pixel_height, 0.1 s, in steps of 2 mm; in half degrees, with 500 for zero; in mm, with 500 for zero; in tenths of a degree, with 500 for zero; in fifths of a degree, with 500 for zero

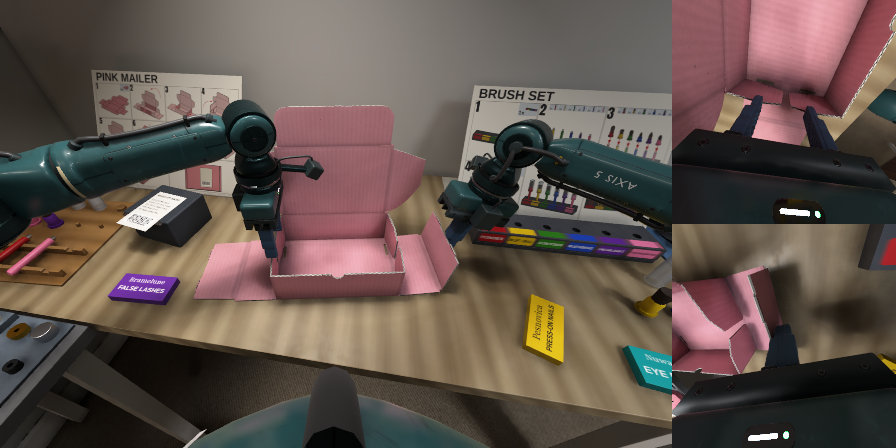R 215 375 364, -25 97 -1, 97 25 4, 0. L -116 356 359, 0 100 1, 4 1 -100, 58. Base. Head 0 42. Camera 1219, 0 67 74, 100 0 0

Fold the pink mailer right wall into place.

R440233433500499493513 L273244423498500500502 B500500500
